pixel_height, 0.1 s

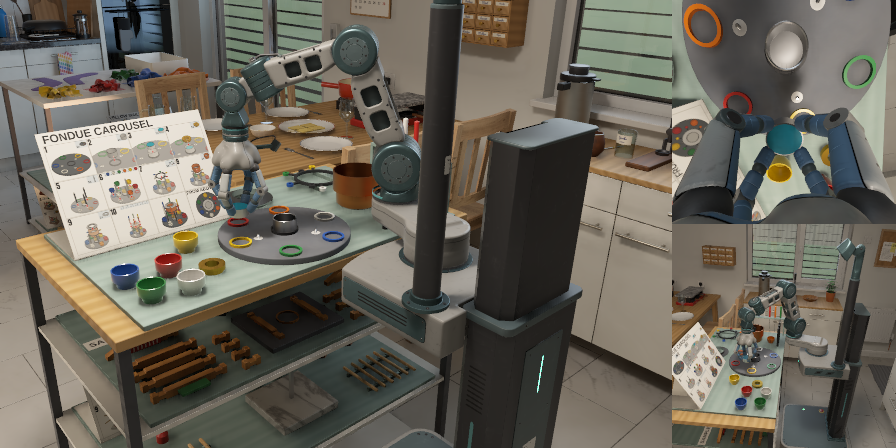R -226 558 1450, -1 100 0, -34 -1 -94, 45, tips 0 -31 157, 32 0 157, 0 33 157, -32 0 157. Base. Camera 673, 0 39 92, 100 -1 0

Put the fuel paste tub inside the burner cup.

R263198117500500499485t500508497i489500496m500487495r512500495 B500500500
